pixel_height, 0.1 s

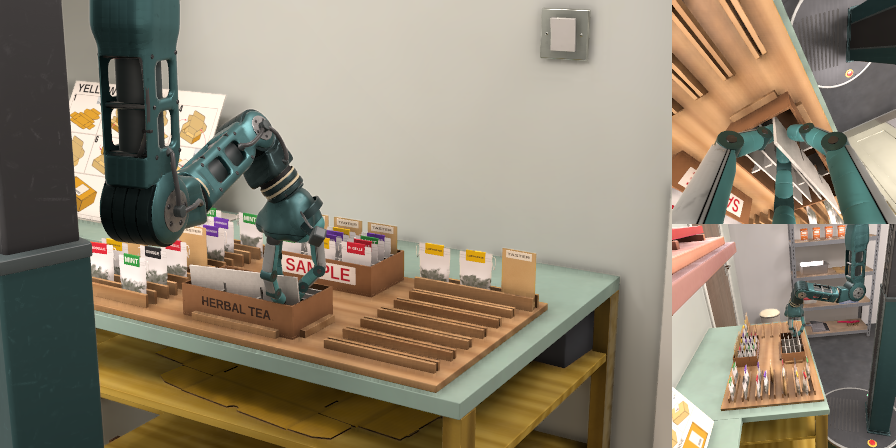R -81 541 1577, -9 99 6, -99 -9 5, 10, tips 0 -14 153, 11 7 153, -11 7 152. Base. Camera 614, 0 27 96, 100 1 0

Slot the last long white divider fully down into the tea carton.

R284290074500500500503t500500500i501500500m498501501
